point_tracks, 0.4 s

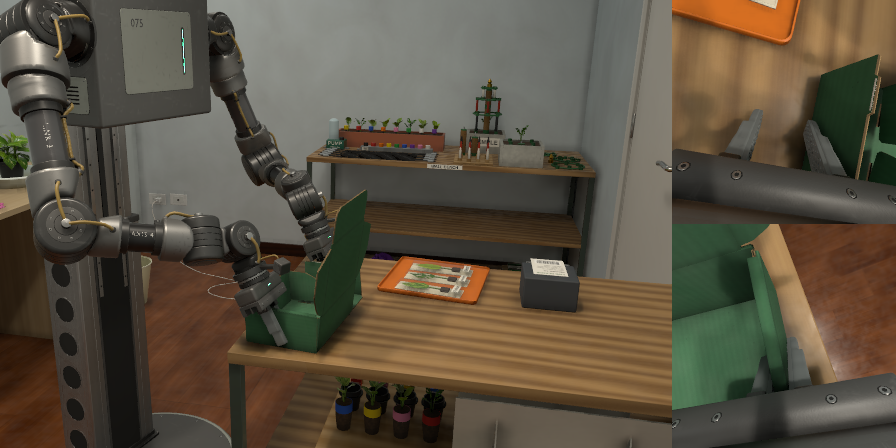R -105 222 1280, 43 90 8, -35 25 -90, 9. L 6 136 1590, 39 92 9, -33 23 -92, 49. Base. Camera 1350, 2 -96 -28
0: (254.6, 281.4, 1.270)
1: (284.6, 332.8, 1.294)
2: (278.3, 338.9, 1.267)
10: (317.9, 233.9, 1.579)
11: (332.6, 283.3, 1.558)
12: (341.8, 274.6, 1.622)
base: (0.000, 0.000, 0.000)

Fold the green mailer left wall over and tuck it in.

0: (254.4, 291.8, 1.275)
1: (285.5, 342.4, 1.297)
2: (279.7, 348.4, 1.272)
10: (321.4, 225.0, 1.581)
11: (330.7, 272.7, 1.530)
12: (340.7, 271.8, 1.597)
